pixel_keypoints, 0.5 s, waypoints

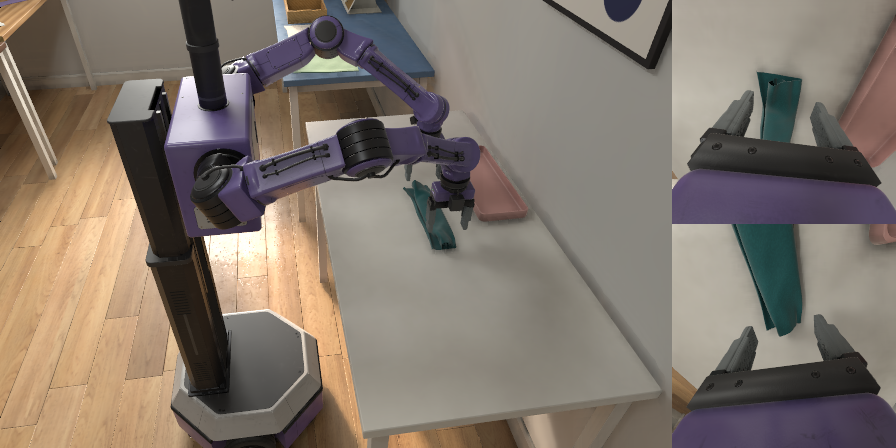R 284 1 1280, 1 77 64, 99 -8 7, 80. L 254 -144 1455, 1 76 64, 99 -7 7, 80. Base. Camera 893, -1 -77 -64

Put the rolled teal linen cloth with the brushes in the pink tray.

R616463520593520519625516518 L588390519599440518570443518 B500500500
